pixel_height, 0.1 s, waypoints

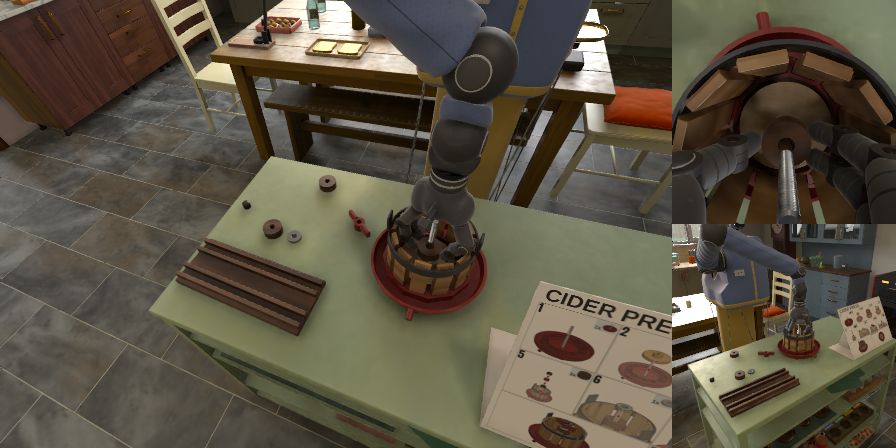R 150 560 395, -1 100 -1, -78 -1 63, 45, tips 0 -34 177, 15 34 178, -15 34 178. Camera 652, -7 77 64, 100 9 0

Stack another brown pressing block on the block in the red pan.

R431242100501500501512t500490500i500508500m500508500
